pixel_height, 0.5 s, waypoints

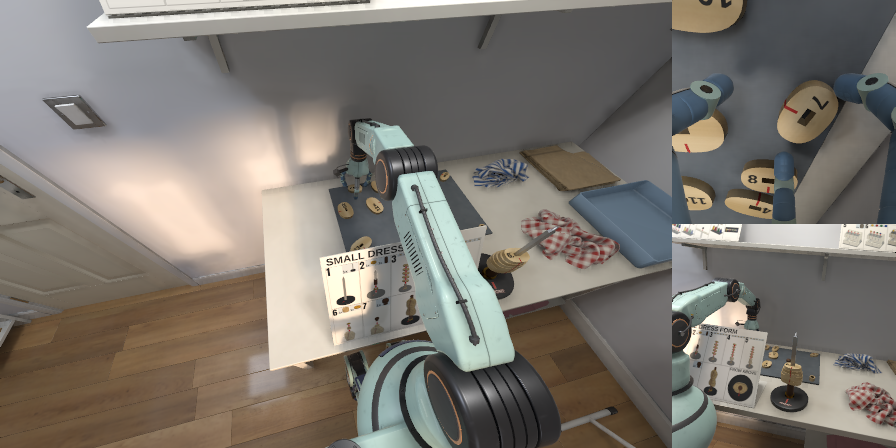R 81 682 652, 0 100 -6, 2 6 100, 81, tips 0 -49 147, 42 24 147, -42 24 147. Base. Camera 725, 0 82 57, 100 0 0

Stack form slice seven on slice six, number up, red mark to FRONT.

R354189026500500500476t500513500i490494500m510494500 B500500500
